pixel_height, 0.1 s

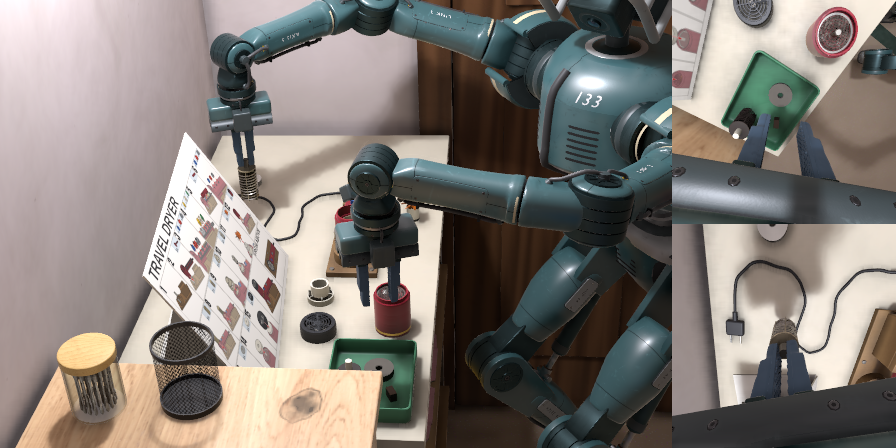R -231 938 1736, 0 100 1, 98 0 21, 8. L 1 927 1272, -1 100 1, 98 1 20, 31. Base. Camera 1077, -4 53 85, 100 7 0

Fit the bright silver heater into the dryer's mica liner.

R258147171500495500492 L378293150 B500500500
